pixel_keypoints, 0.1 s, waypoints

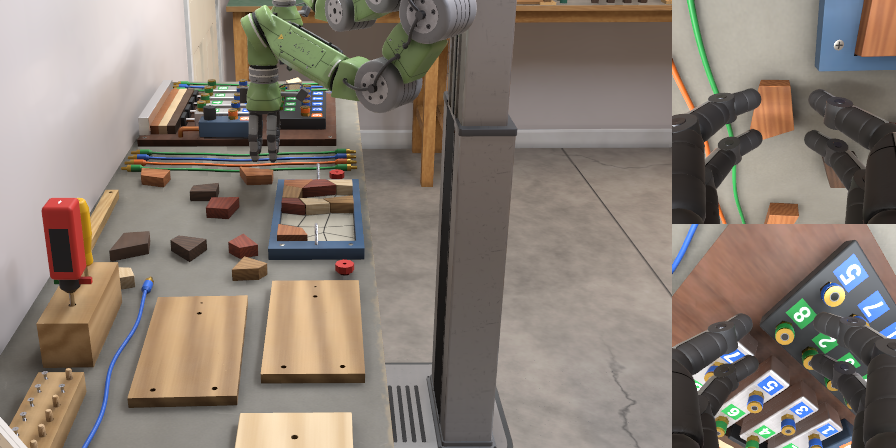R -132 -424 2367, 1 92 40, 76 25 -60, 45, tips 19 -31 147, 18 30 147, -18 30 147, -18 -30 146. L -148 -152 1880, -1 93 37, -3 37 -93, 35, tips 19 26 147, 18 -25 146, -18 -26 147, -18 26 147. Base. Camera 679, 0 -92 -40

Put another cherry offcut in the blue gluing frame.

R448189500441255499457260501t500499500i500501500m500500500r500501500 L419310505420399508421388505i500501500m500500500r500501500 B500500500
